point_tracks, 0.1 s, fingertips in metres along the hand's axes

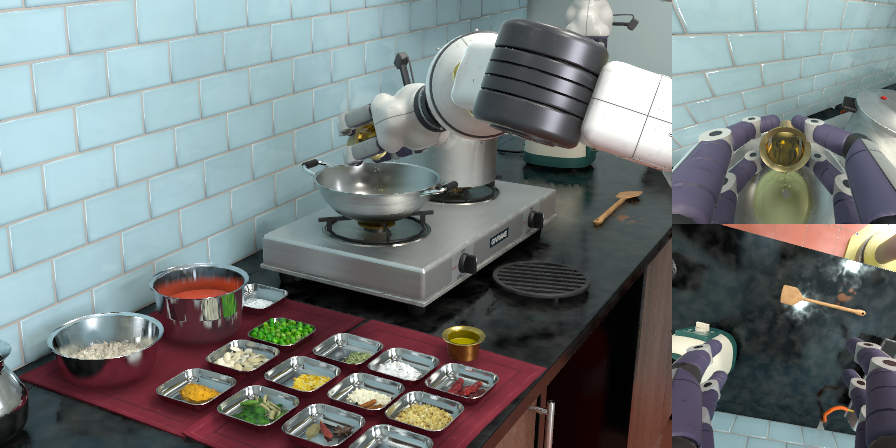R 608 -312 2303, 1 95 31, -31 29 -90, 202, tips 29 -117 235, 29 116 235, -29 116 235, -29 -116 235. L 55 -155 1769, -46 16 88, 86 -16 48, 18, tips 30 24 234, 29 -20 233, -29 -21 234, -29 26 234. Camera 655, -1 -95 -31
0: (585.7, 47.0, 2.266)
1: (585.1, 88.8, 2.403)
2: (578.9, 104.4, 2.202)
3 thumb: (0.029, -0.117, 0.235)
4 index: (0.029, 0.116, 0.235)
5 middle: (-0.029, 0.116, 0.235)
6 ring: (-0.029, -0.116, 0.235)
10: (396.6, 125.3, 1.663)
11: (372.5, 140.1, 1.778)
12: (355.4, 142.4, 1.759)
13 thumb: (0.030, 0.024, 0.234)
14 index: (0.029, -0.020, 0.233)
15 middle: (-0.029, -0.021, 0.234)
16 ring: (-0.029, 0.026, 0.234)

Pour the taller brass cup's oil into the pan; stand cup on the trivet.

0: (585.7, 47.0, 2.265)
1: (585.1, 88.7, 2.403)
2: (578.9, 104.3, 2.202)
10: (396.5, 125.3, 1.663)
11: (369.1, 140.6, 1.774)
12: (358.7, 142.0, 1.763)
13 thumb: (0.030, 0.015, 0.230)
14 index: (0.029, -0.007, 0.228)
15 middle: (-0.029, -0.007, 0.229)
16 ring: (-0.029, 0.012, 0.229)
